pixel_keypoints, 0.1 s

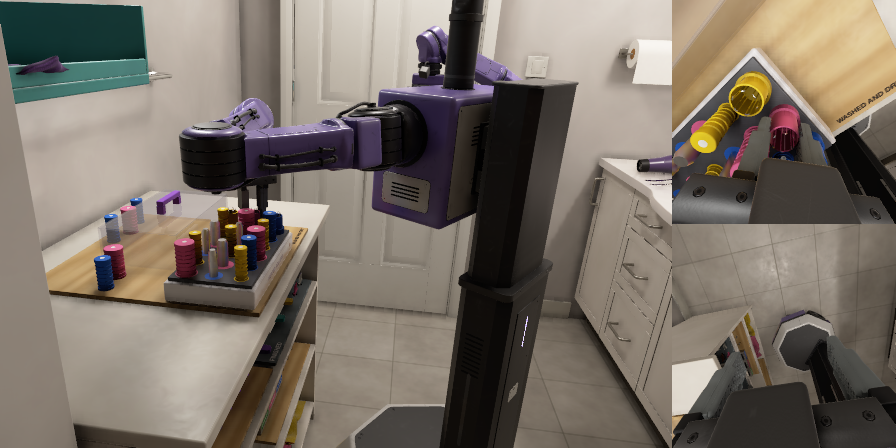R 269 -326 1507, -4 94 34, 99 9 -13, 94. L -186 -21 1118, -4 94 34, 87 -14 48, 31. Camera 1266, 4 -94 -34

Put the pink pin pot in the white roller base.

R591277500569337500606340500 L416409501426485500407489503
